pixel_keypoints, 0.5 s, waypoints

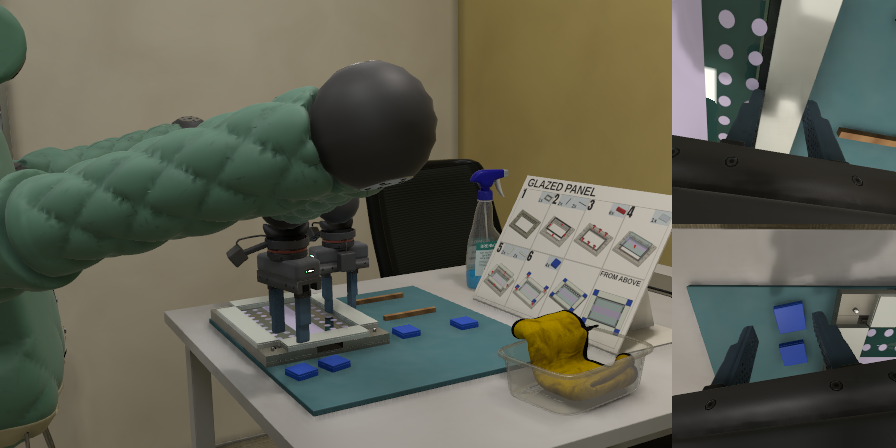R -73 169 1222, 3 98 18, -64 -12 76, 56. L 9 160 1520, 4 98 18, 90 -11 42, 40. Camera 476, -3 -98 -18

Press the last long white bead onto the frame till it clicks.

R450546500467663500439648500 L501529500520612502487621498
